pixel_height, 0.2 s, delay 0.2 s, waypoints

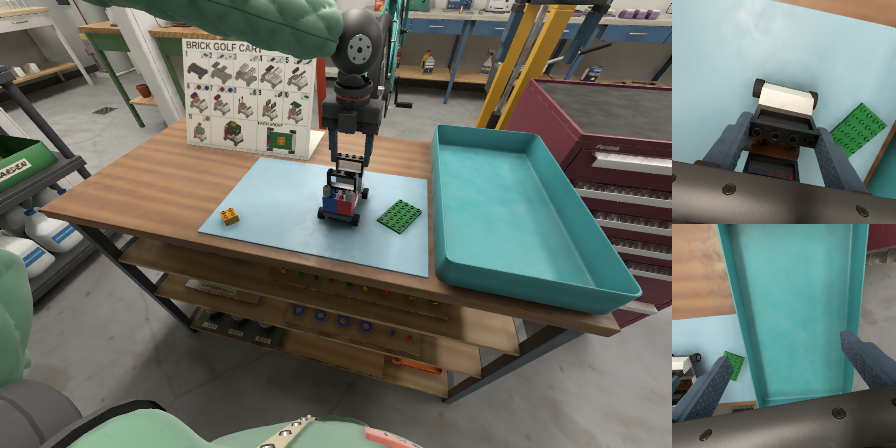R 376 119 555, 0 100 0, 99 0 -11, 110. L 31 297 489, 0 100 0, 96 0 -28, 63. Camera 417, 0 72 69, 100 0 0

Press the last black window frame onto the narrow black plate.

R535054297 L349157118500501500490
